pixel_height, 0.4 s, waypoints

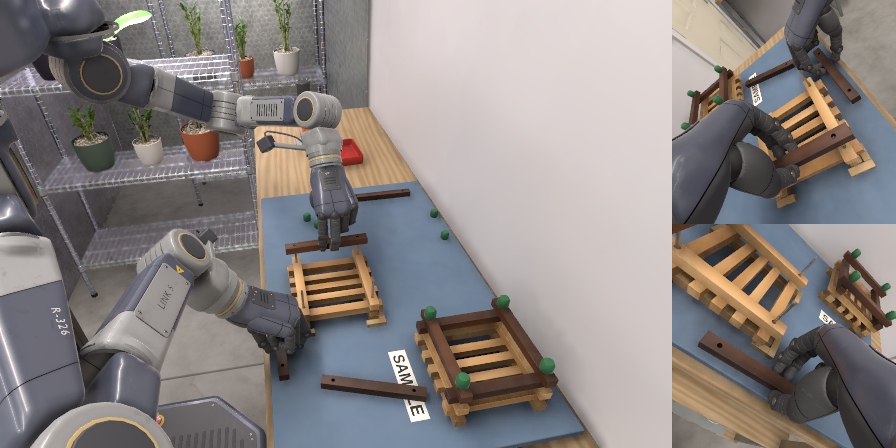R -107 553 443, 0 100 0, 98 0 20, 19, tips 15 30 125, 24 64 126, 6 64 125, -10 40 66, -22 39 59. L -31 484 626, -1 100 0, -23 0 97, 11, tips 15 -33 124, 24 -58 126, 6 -60 125, -10 -43 56, -22 -42 51. Base. Camera 586, -2 58 81, 100 3 0

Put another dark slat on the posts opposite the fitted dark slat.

R278343033500500500481t500506500i500493500m500494500r500501499l500500500 L326247082500500500489t502487496i498508498m500504499r500499500l501501501 B499500500
